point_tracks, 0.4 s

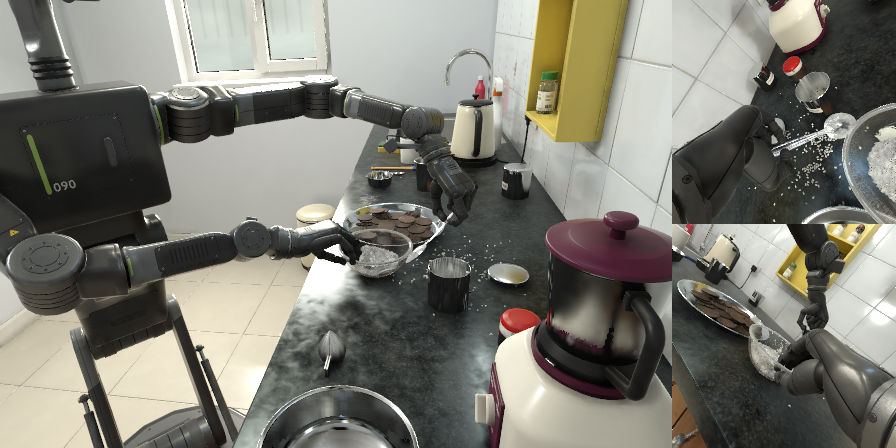R 17 72 909, 58 61 55, 71 -71 5, 0, tips 16 41 124, 22 54 125, 5 56 125, -12 63 121, -27 52 109. L 237 1 905, 7 90 42, -50 -33 80, 2, tips 17 -34 107, 19 -56 107, 6 -45 63, -10 -42 56, -22 -42 51. Camera 1410, -6 -90 -42
0: (308.7, 222.4, 0.844)
1: (339.9, 260.4, 0.909)
2: (346.6, 253.6, 0.910)
3: (0.016, 0.041, 0.124)
4: (0.022, 0.054, 0.125)
5: (0.005, 0.056, 0.125)
6: (-0.012, 0.063, 0.121)
7: (-0.027, 0.052, 0.109)
10: (450.2, 169.0, 0.855)
11: (444.0, 221.8, 0.914)
12: (451.4, 225.2, 0.897)
13: (0.017, -0.034, 0.107)
14: (0.019, -0.056, 0.107)
15: (0.006, -0.045, 0.063)
16: (-0.010, -0.042, 0.056)
17: (-0.022, -0.042, 0.051)

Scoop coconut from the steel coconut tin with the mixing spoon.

0: (308.7, 222.4, 0.844)
1: (339.9, 260.3, 0.909)
2: (346.6, 253.6, 0.910)
3: (0.021, 0.065, 0.113)
4: (0.019, 0.033, 0.115)
5: (0.005, 0.051, 0.123)
6: (-0.012, 0.060, 0.120)
7: (-0.027, 0.053, 0.109)
10: (436.9, 165.3, 0.829)
11: (431.6, 220.1, 0.887)
12: (438.3, 223.3, 0.871)
13: (0.018, -0.040, 0.103)
14: (0.020, -0.052, 0.106)
15: (0.006, -0.044, 0.063)
16: (-0.010, -0.042, 0.057)
17: (-0.021, -0.041, 0.051)
